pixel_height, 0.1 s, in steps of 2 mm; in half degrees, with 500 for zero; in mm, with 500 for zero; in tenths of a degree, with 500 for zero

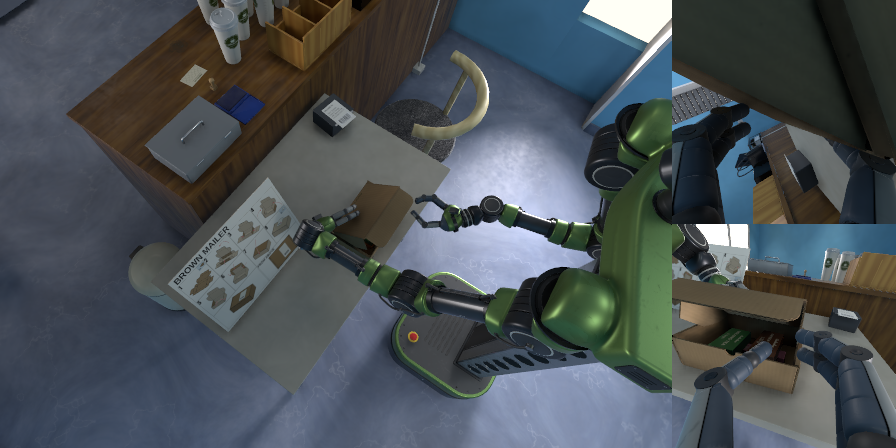R 321 1253 590, -92 10 38, 35 -22 91, 26, tips 0 -22 145, 12 21 147, -12 21 147. L 85 1298 581, 72 38 58, -52 85 9, 75, tips 0 46 146, 12 -46 147, -12 -45 146. Base. Camera 2170, 3 92 39, 100 -4 0

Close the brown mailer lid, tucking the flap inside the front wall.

R422211472522477476507t500496500i500504500m500504500 L346213436500500500499t500500500i500500500m500499500 B500500500
